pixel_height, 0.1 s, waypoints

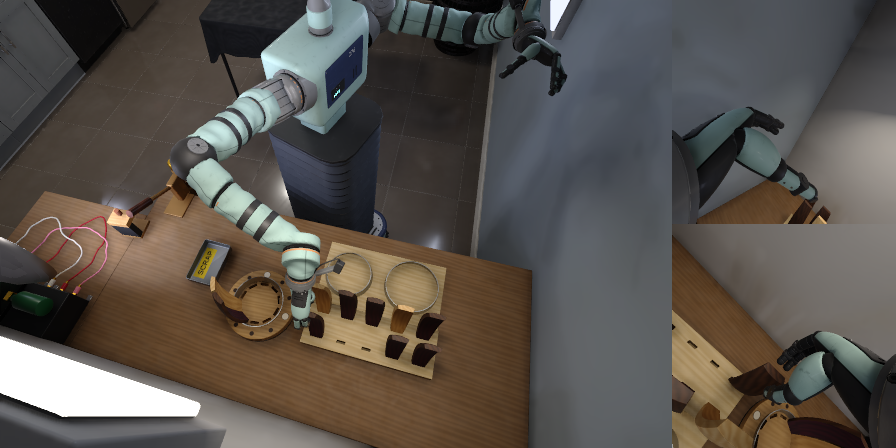R -112 848 225, 4 99 14, -26 15 -95, 34, tips 12 16 105, 17 62 105, 4 63 105. L 362 512 597, -59 22 -78, -77 15 62, 81, tips 13 10 103, 18 -89 104, 3 -89 105. Base. Camera 1115, -5 88 48, 100 5 0

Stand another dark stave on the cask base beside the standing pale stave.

R310315212500499500494t500504500i500498500m500498500 L527080603500500499500 B500500501
